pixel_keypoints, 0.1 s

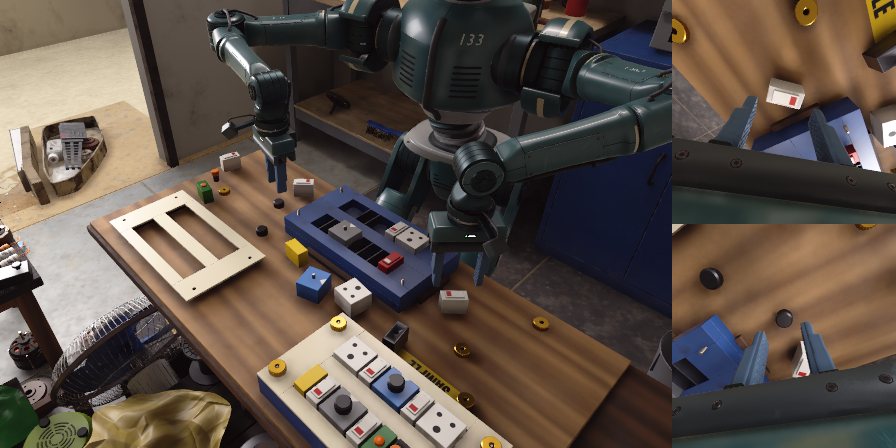R -126 -90 1095, 1 80 60, -48 -53 70, 38. L 200 88 848, 1 79 61, -100 1 0, 59. Base. Camera 672, 0 -79 -61

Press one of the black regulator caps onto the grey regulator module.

R436365506 L630491500596578500643577500
